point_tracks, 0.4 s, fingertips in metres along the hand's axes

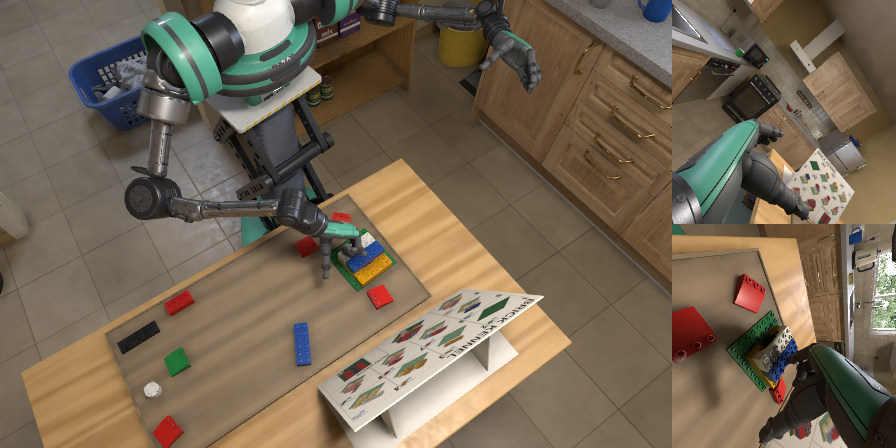R 23 91 1152, 22 88 41, 78 -42 47, 70, tips 15 -12 123, 15 103 125, 6 43 74, -10 40 65, -22 40 58. L 403 -352 1144, -43 80 -42, -90 -37 23, 96, tips 15 12 123, 21 -106 124, 4 -106 125, -13 -107 122, -28 -104 102. Base. Camera 2014, -4 -50 -86
0: (333.2, 216.2, 1.102)
1: (329.6, 270.4, 1.131)
2: (359.2, 252.9, 1.173)
3 thumb: (0.015, -0.012, 0.123)
4 index: (0.015, 0.103, 0.125)
5 middle: (0.006, 0.043, 0.074)
6 ring: (-0.010, 0.040, 0.065)
7 little: (-0.022, 0.040, 0.058)
10: (521.5, 39.7, 1.195)
11: (483.4, 65.1, 1.157)
12: (532.2, 79.9, 1.131)
13 thumb: (0.015, 0.012, 0.123)
14 index: (0.021, -0.106, 0.124)
15 middle: (0.004, -0.106, 0.125)
16 ring: (-0.013, -0.107, 0.122)
17 little: (-0.028, -0.104, 0.102)
base: (0.000, 0.000, 0.000)

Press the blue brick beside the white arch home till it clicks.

0: (333.2, 221.9, 1.128)
1: (329.6, 274.8, 1.156)
2: (358.7, 257.5, 1.199)
4 index: (0.015, 0.106, 0.123)
6 ring: (-0.010, 0.040, 0.066)
7 little: (-0.022, 0.040, 0.059)
10: (521.5, 39.7, 1.195)
11: (483.5, 65.1, 1.157)
12: (532.2, 79.9, 1.131)
